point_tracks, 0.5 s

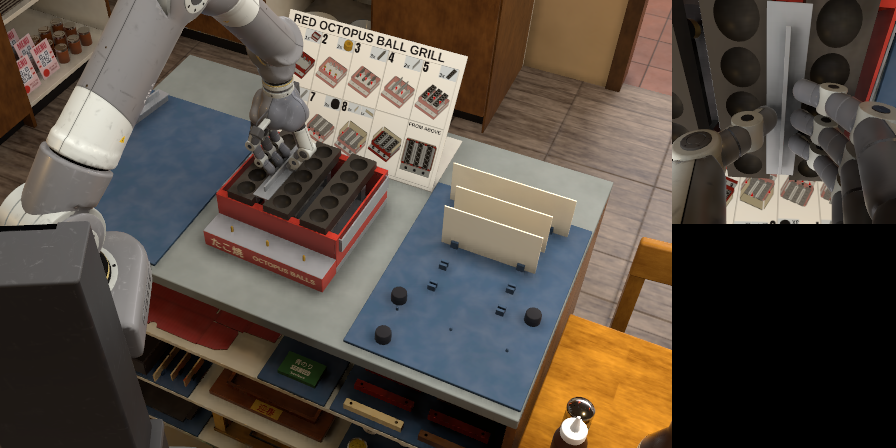R -105 -132 1748, 2 70 71, -88 -33 35, 12, tips 0 -19 176, 30 17 178, 0 17 178, -30 16 178. Base. Camera 2146, -1 -70 -72
0: (279.5, 111.5, 1.663)
1: (290.3, 160.5, 1.743)
2: (276.8, 155.8, 1.754)
3: (0.000, -0.019, 0.176)
4: (0.030, 0.017, 0.178)
5: (0.000, 0.017, 0.178)
6: (-0.030, 0.016, 0.178)
base: (0.000, 0.000, 0.000)

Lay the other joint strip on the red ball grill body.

0: (257.8, 91.4, 1.665)
1: (270.2, 141.6, 1.744)
2: (255.4, 136.3, 1.757)
3: (0.000, -0.021, 0.176)
4: (0.030, 0.019, 0.178)
5: (0.000, 0.019, 0.178)
6: (-0.030, 0.019, 0.178)
